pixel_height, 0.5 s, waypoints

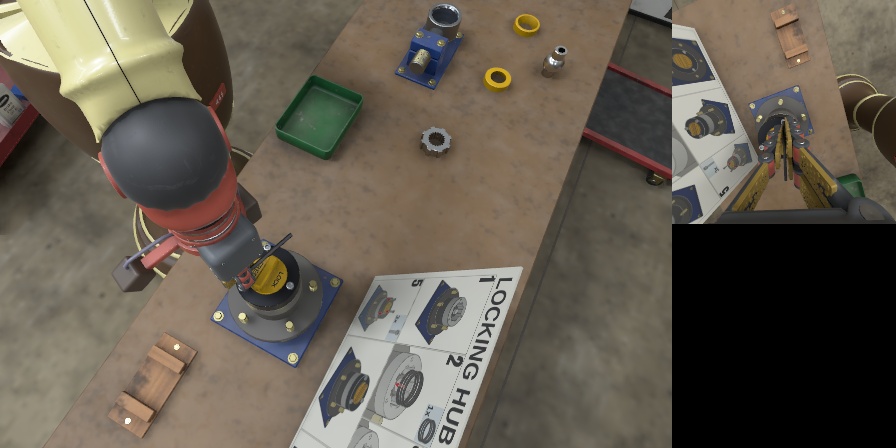R -115 543 168, 0 100 -1, -70 1 72, 4. Camera 726, 1 91 40, 100 -1 0

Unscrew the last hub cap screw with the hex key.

R236272186501413502496
